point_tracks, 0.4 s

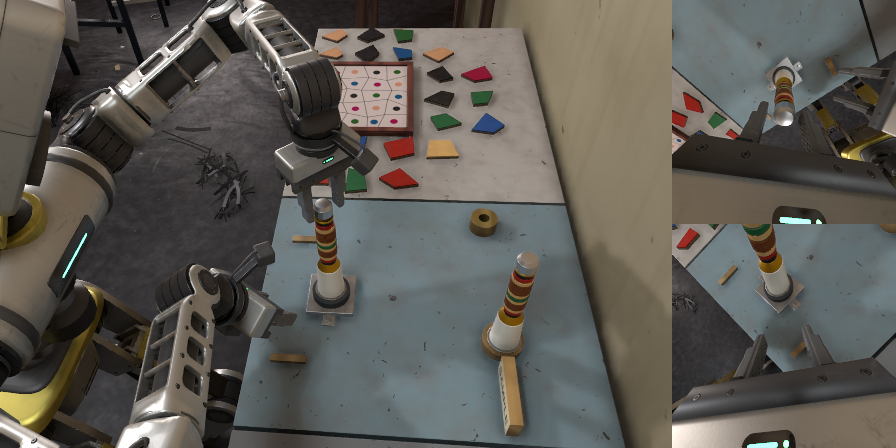R -95 130 881, 41 21 89, 77 44 -46, 50. L -19 -28 857, 5 68 74, -82 45 -36, 43. Base. Camera 848, -5 -67 -74
0: (228.7, 300.3, 0.775)
1: (257.5, 296.0, 0.897)
2: (290.2, 319.1, 0.865)
10: (316.4, 142.1, 0.769)
11: (304.5, 214.0, 0.846)
12: (339.4, 195.4, 0.869)
base: (0.000, 0.000, 0.000)

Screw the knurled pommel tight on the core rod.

0: (228.8, 300.2, 0.775)
1: (257.5, 295.9, 0.897)
2: (290.2, 319.0, 0.865)
10: (316.4, 142.9, 0.769)
11: (321.0, 220.6, 0.836)
12: (323.7, 190.1, 0.879)
